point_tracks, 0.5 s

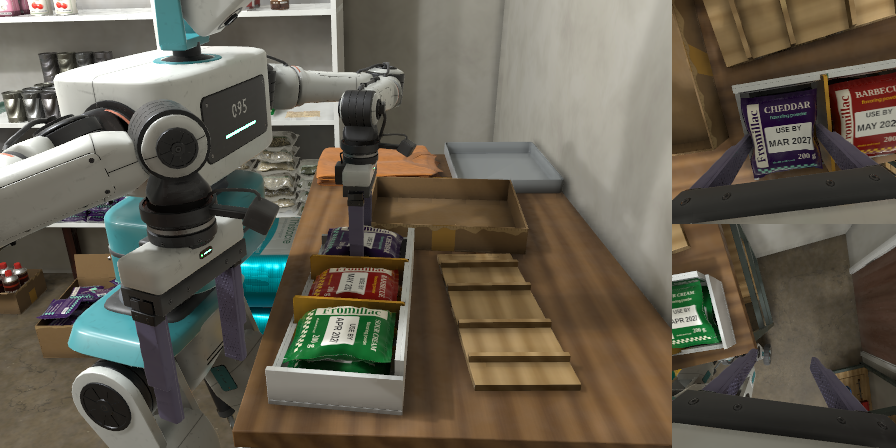R -139 161 615, 3 91 41, -44 38 -81, 97. L 48 36 1105, 3 91 41, -16 41 -90, 116. Base. Camera 560, -3 -91 -40
0: (189.0, 276.0, 0.566)
1: (236.3, 344.9, 0.662)
2: (166.5, 410.6, 0.567)
10: (359.7, 182.9, 1.056)
11: (355.6, 258.6, 1.044)
12: (364.4, 227.4, 1.166)
base: (0.000, 0.000, 0.000)

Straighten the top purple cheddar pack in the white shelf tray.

0: (188.9, 276.2, 0.566)
1: (236.2, 345.1, 0.663)
2: (166.4, 410.7, 0.567)
10: (359.4, 184.4, 1.058)
11: (356.2, 257.0, 1.057)
12: (363.5, 231.3, 1.157)
